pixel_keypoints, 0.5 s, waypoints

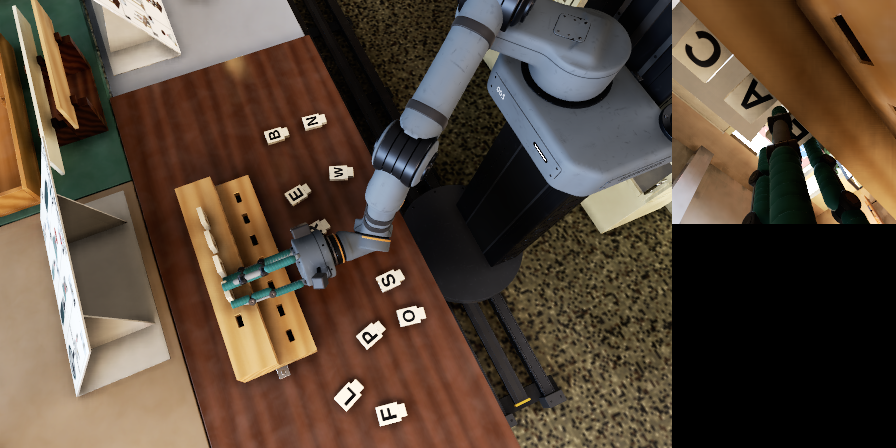R -200 126 909, -92 35 -15, -1 37 93, 42. Base. Camera 1013, 1 -37 -93

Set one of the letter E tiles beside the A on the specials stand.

R454562501393588494401603510
